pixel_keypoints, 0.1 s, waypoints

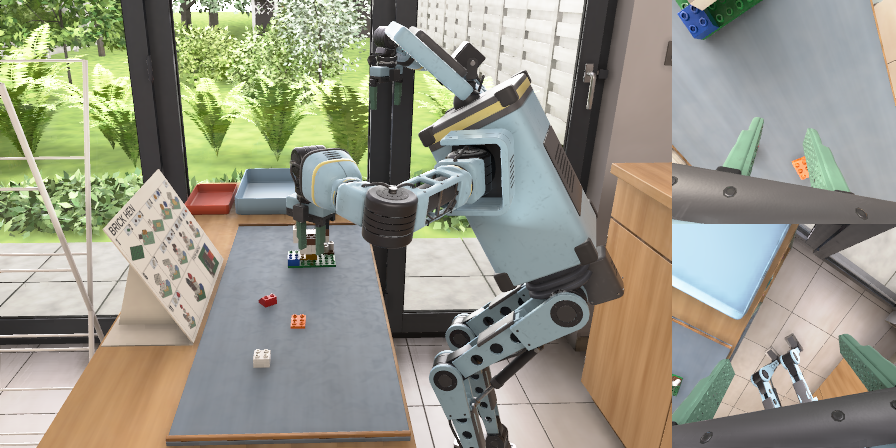R 164 -398 1941, 0 93 36, 70 -26 66, 110. L -59 54 1390, 0 93 37, 79 23 -57, 43. Base. Camera 1446, 0 -93 -36

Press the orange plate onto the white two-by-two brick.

R549264500535323500561316500 L469493457482569464456563453 B500500500
